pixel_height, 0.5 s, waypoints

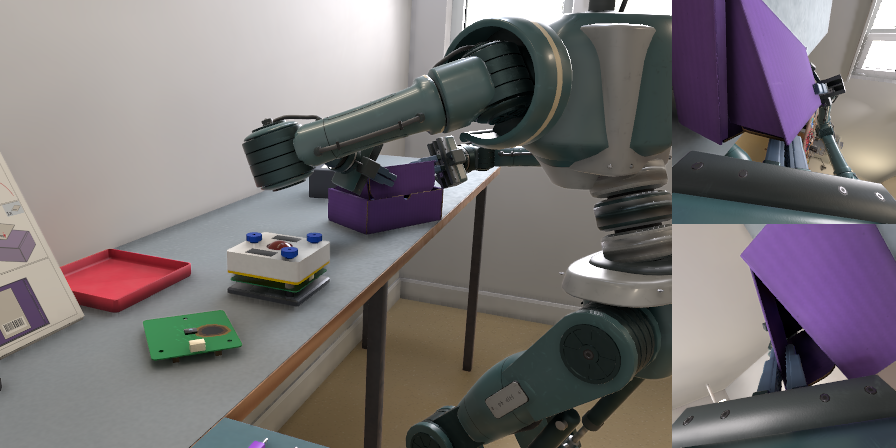R 181 256 1382, -84 7 -54, 31 87 -38, 8. L 113 259 1275, 70 43 57, 41 -90 18, 3. Base. Camera 372, 0 27 96, 100 -2 0

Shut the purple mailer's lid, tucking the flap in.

R416175099510499509492 L387187092487495495504 B500500500
